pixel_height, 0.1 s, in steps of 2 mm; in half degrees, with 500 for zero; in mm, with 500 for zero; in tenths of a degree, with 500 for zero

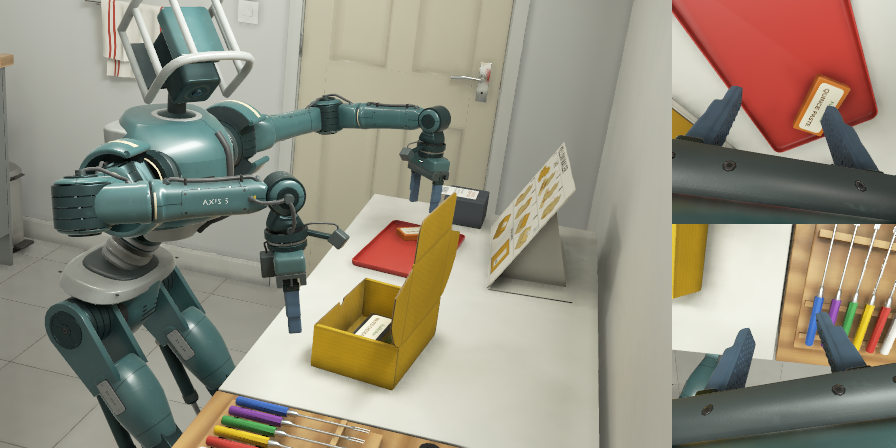R -11 645 1277, 15 99 -7, 10 -8 -99, 60. L 278 683 2026, 0 100 -1, -47 1 88, 77. Base. Camera 1609, 3 35 94, 100 -9 0

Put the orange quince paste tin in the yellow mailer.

L426195463500508500500
